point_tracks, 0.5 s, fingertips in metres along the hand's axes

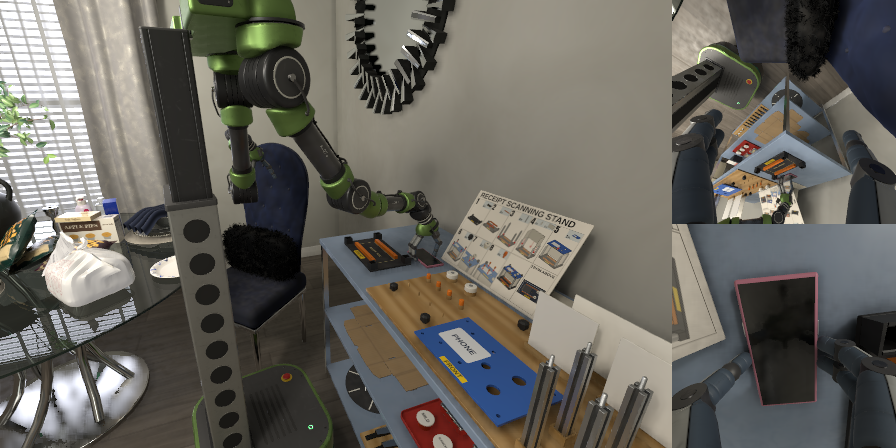R 350 122 1298, 1 94 34, -96 10 -27, 70, tips 0 -44 145, 12 43 147, -12 43 147. L -346 -216 1565, 29 94 15, 56 -29 78, 126, tips 0 75 145, 12 -74 147, -12 -74 147. Base. Camera 582, -2 -94 -34
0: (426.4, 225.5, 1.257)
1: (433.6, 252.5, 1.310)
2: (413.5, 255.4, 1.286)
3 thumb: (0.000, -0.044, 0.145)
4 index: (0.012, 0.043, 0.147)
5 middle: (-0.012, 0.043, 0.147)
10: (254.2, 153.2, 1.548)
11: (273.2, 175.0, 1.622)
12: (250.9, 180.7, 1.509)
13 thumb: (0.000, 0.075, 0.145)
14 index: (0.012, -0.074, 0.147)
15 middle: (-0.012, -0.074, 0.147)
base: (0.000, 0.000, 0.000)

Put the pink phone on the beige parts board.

0: (427.4, 209.9, 1.235)
1: (433.2, 238.6, 1.283)
2: (415.7, 240.3, 1.267)
3 thumb: (0.000, -0.031, 0.144)
4 index: (0.012, 0.034, 0.147)
5 middle: (-0.012, 0.034, 0.147)
10: (254.3, 153.2, 1.548)
11: (273.3, 175.0, 1.622)
12: (251.0, 180.7, 1.509)
